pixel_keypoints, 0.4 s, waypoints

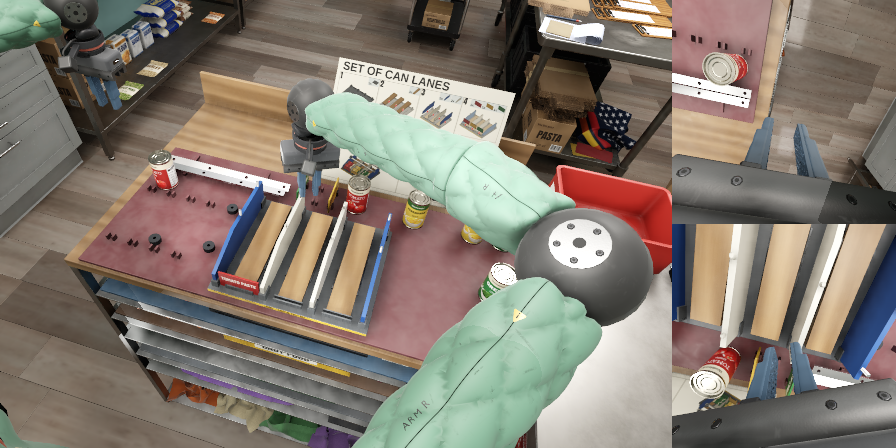R -58 -74 893, -8 66 74, -97 12 -21, 17. L -513 -277 941, -7 66 75, -96 -25 13, 26. Camera 756, 7 -66 -75

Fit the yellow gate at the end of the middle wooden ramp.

R503357591506423577492418590 L254239500
